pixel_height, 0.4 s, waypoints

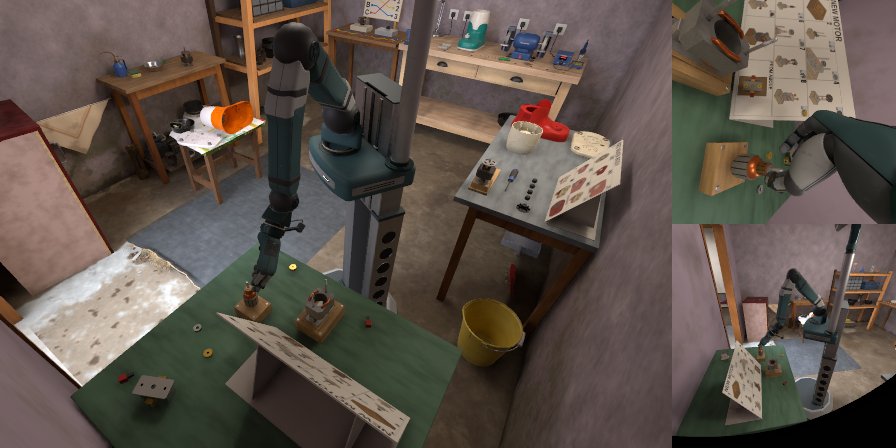R -203 737 589, -52 85 -8, 15 0 -99, 20, tips 15 22 124, 15 71 125, 6 43 74. Base. Camera 883, 1 67 75, 100 -2 0

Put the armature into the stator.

R251282138500502500501t500499500i500501500m500500500 B500500500
